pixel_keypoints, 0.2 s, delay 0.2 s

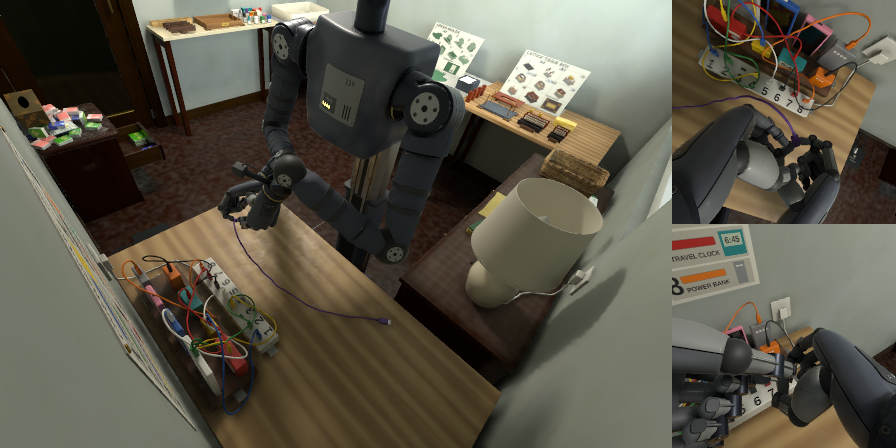R -278 -3 879, -20 98 3, -97 -19 -15, 3, tips 18 34 106, 19 58 108, 6 45 63, -10 42 56, -22 42 51. L -244 -32 848, -58 -9 81, 17 -99 1, 15, tips 15 -26 124, 15 -68 125, 7 -44 74, -10 -40 67, -21 -39 60. Base. Camera 856, 12 -68 -72

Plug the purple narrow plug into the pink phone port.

R407433500401498499396497501t501506498i501494497m500499500r500500500l500500500 L421503511404488509402502509t500501500i500500500m500500500r500500500l500500500 B500500500
